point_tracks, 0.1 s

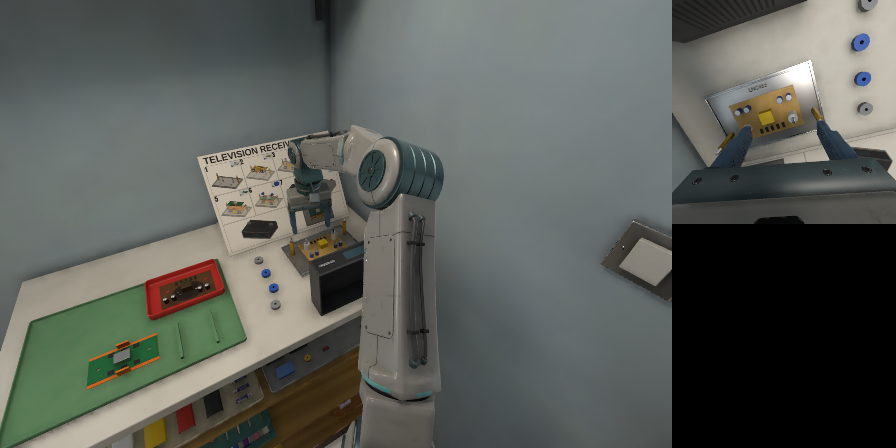R -71 5 858, 0 79 62, -95 20 -25, 85. Base. Camera 1484, 0 -79 -61
0: (307.7, 188.4, 0.785)
1: (327.9, 220.9, 0.872)
2: (292.0, 228.4, 0.845)
base: (0.000, 0.000, 0.000)

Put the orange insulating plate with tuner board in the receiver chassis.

0: (289.3, 196.1, 0.755)
1: (312.6, 230.7, 0.836)
2: (274.2, 235.3, 0.821)
